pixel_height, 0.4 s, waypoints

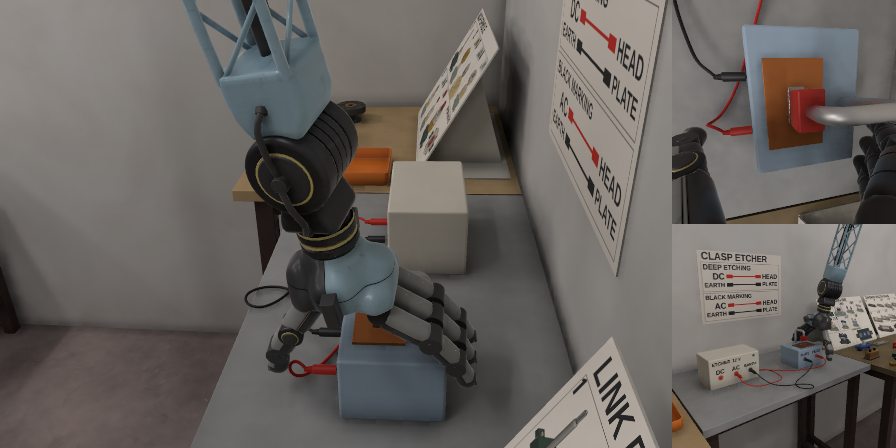R 16 482 584, 20 97 14, 96 -17 -20, 152, tips 0 -111 164, 30 109 166, 0 109 166, -30 109 166. Camera 547, -2 46 89, 100 5 0

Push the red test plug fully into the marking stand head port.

R369361061t500514509i500485510m500484510r500485510
